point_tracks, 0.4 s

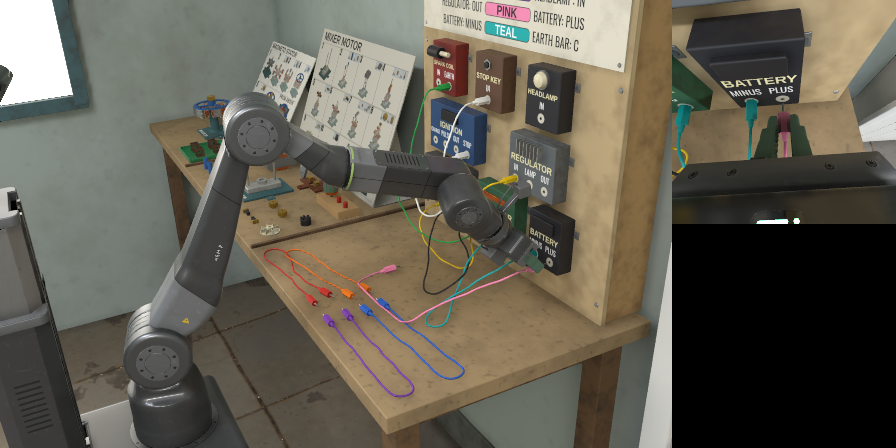R 368 74 1304, 68 48 55, 42 36 -83, 13. Base. Camera 1541, -6 -91 -42
0: (496.2, 231.9, 1.238)
1: (525.6, 258.7, 1.318)
2: (537.4, 265.9, 1.290)
base: (0.000, 0.000, 0.000)

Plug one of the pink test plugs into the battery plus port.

0: (501.5, 230.0, 1.241)
1: (532.5, 258.4, 1.317)
2: (539.7, 262.8, 1.300)
